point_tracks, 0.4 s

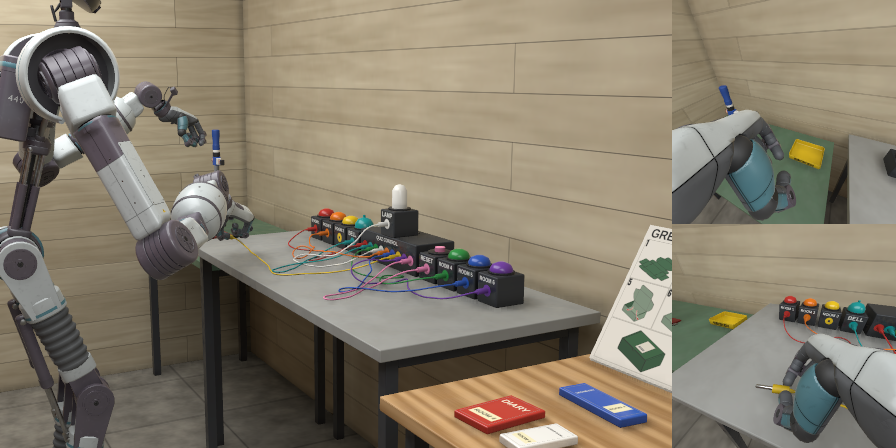R -325 49 2632, -25 80 55, 86 -7 51, 0, tips 25 43 132, 27 73 134, 9 55 82. L -489 -274 3011, 44 90 -2, -38 16 -91, 10, tips 24 -37 133, 26 -80 135, 9 -54 93. Base. Camera 553, -1 -98 -17
0: (237.7, 207.6, 2.566)
1: (227.3, 239.1, 2.627)
2: (233.3, 238.5, 2.637)
3: (0.025, 0.043, 0.132)
4: (0.027, 0.073, 0.134)
5: (0.009, 0.055, 0.082)
10: (182.8, 115.6, 3.014)
11: (195.2, 146.2, 2.998)
12: (199.6, 145.6, 3.025)
13: (0.024, -0.037, 0.133)
14: (0.026, -0.080, 0.135)
15: (0.009, -0.054, 0.093)
base: (0.000, 0.000, 0.000)

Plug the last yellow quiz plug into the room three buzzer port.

0: (236.9, 195.7, 2.559)
1: (227.1, 227.7, 2.620)
2: (233.0, 227.1, 2.630)
3: (0.025, 0.047, 0.131)
4: (0.028, 0.069, 0.134)
5: (0.009, 0.056, 0.079)
10: (182.8, 115.5, 3.014)
11: (195.2, 146.1, 2.998)
12: (199.6, 145.4, 3.025)
13: (0.024, -0.036, 0.133)
15: (0.008, -0.055, 0.092)
